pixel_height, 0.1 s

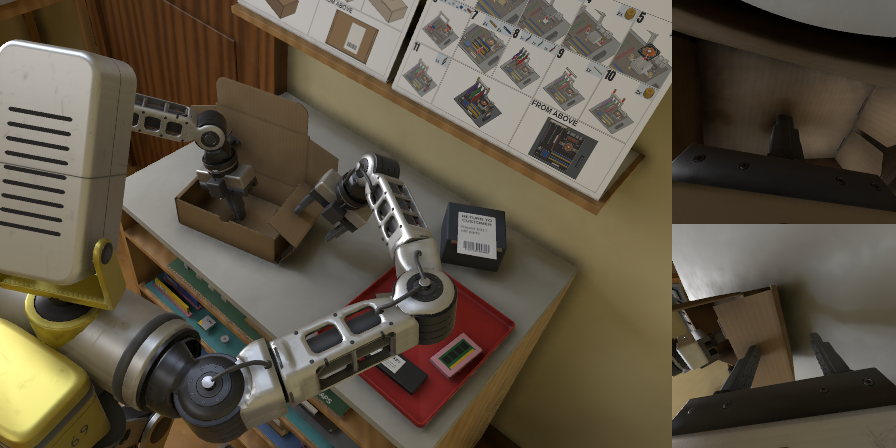R 21 847 811, -48 85 22, 77 53 -36, 70. L -140 914 888, 23 97 -10, 88 -25 -41, 0. Base. Camera 929, 5 72 69, 100 -7 0

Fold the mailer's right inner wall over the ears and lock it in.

R307219078507500516496 L239218000500500501500 B500500500
